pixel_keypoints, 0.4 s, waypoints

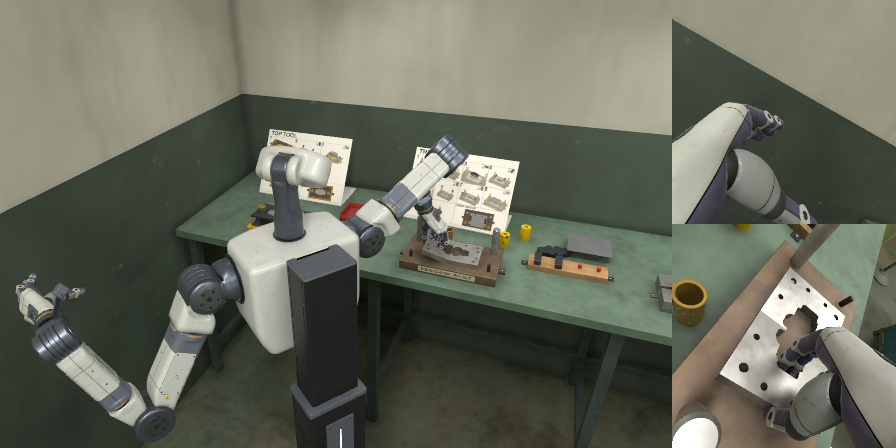R 351 69 1882, -17 81 56, 91 34 -23, 35, tips 16 22 125, 24 72 126, 7 72 125, -10 43 56, -22 42 51. L -668 147 1228, 0 -28 96, 96 25 7, 96, tips 15 12 123, 21 -106 124, 4 -106 125, -13 -107 122, -28 -104 102. Base. Camera 1075, -3 -87 -50

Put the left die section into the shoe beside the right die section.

R601485500589524499599528500t502530491i498482495m498480491r500500500l500500500 L192623499245600499197582499 B500500500
